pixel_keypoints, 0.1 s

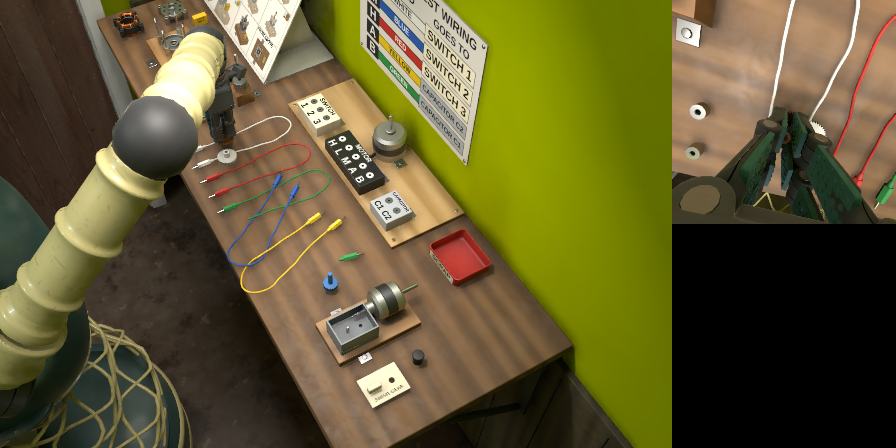R -250 -207 1651, 3 60 80, 48 69 -54, 7. Camera 1246, -2 -60 -80

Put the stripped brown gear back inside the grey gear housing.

R386308475392365475396374478
